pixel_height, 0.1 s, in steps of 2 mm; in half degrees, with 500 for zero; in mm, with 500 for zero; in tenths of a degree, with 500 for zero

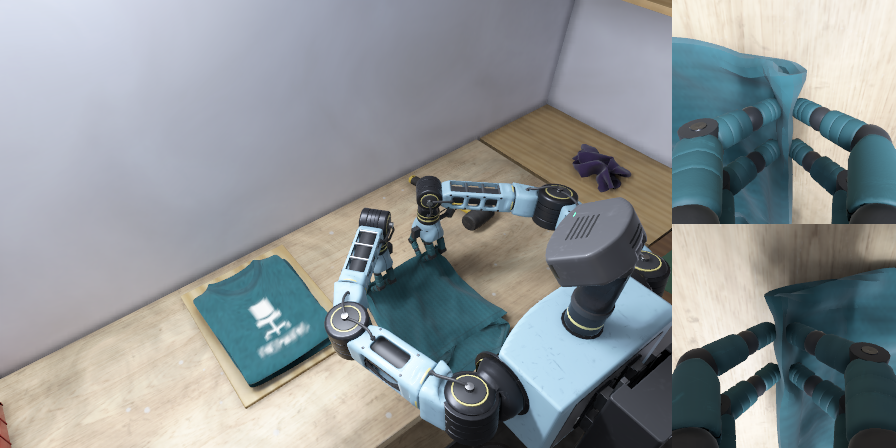R 205 1092 965, 4 100 -5, 56 -7 -83, 4, tips 19 -12 128, 19 8 127, -19 10 128, -19 -9 128. L 60 1092 864, 3 100 -5, -56 6 83, 5, tips 19 12 128, 19 -9 127, -19 -9 128, -19 10 129. Base. Camera 2049, -3 71 71, 100 5 0

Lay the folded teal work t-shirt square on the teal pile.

R426246492500500500496t500518491i500476486m500474484r500527483 L376276492500500500495t500483492i500526485m500525484r500472482 B500500500
